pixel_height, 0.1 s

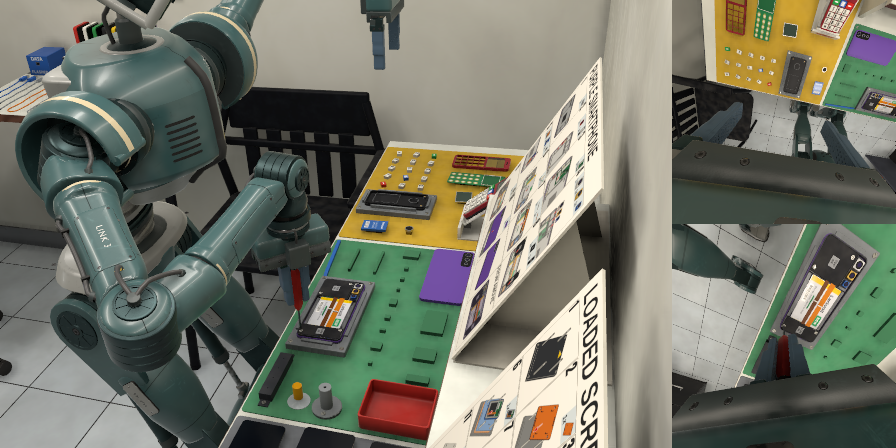R -106 665 910, 0 100 1, 93 -1 38, 14. L 70 439 1368, 0 100 0, -29 0 -96, 110. Base. Camera 759, -3 51 86, 100 7 0

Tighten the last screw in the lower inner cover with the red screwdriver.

R296293093500555501486 L386052320 B500500500
